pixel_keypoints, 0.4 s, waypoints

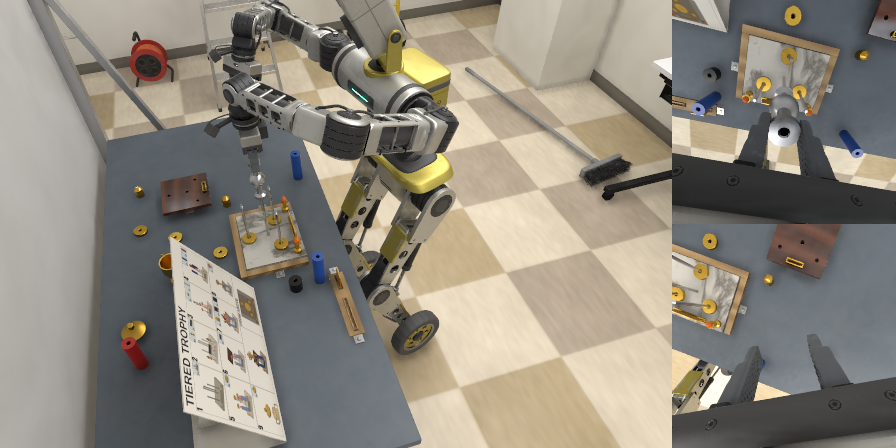R -276 -357 1462, -16 82 55, -75 -46 47, 50. L -205 -153 1267, 3 68 73, -27 -70 66, 29. Base. Camera 1106, -4 -68 -73

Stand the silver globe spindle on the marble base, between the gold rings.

R407253500412321500396308500 L416395556422442550424456556 B500500500
